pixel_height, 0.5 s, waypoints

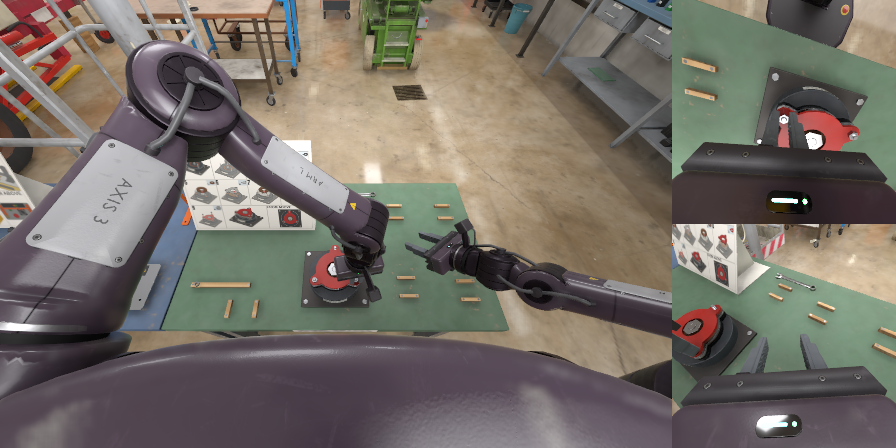R 223 572 309, -50 59 64, 79 0 61, 46. L 53 618 217, 1 100 0, -98 1 -19, 12. Base. Head 0 57. Camera 709, 0 84 54, 100 0 0

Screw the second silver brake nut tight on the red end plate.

R416240137500500500500 L355277091500513501515 B500500500
